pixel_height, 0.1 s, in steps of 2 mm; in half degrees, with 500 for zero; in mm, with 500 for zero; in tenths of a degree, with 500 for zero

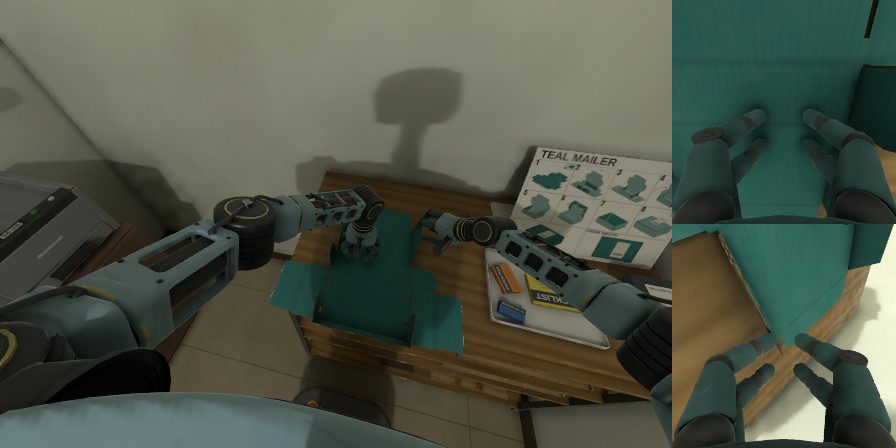R 268 613 458, -35 73 59, -64 -64 42, 17, tips 19 -15 130, 19 19 131, -19 18 131, -19 -18 131. L 69 669 411, 0 100 0, -97 0 24, 37, tips 19 27 132, 19 -26 131, -19 -26 131, -19 28 131. Base. Camera 1547, 0 79 61, 100 0 0

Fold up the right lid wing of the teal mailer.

R412225466504499507494t502505499i500500500m500501500r500500500 L357253433499500499485t500497500i500501501m500495502r500500501 B500500501
